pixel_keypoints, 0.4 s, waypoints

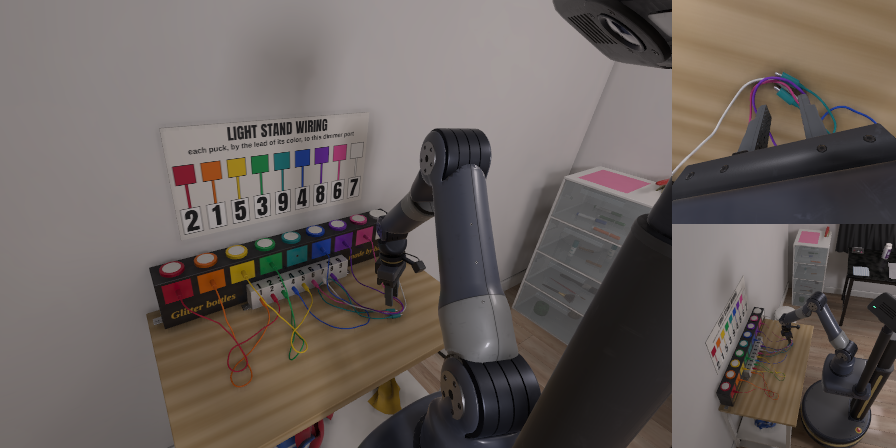R 161 210 988, 6 90 43, -46 41 -79, 36. Base. Camera 712, 5 -87 -49

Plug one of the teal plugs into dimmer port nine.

R553556497555603490551615505 B500500500
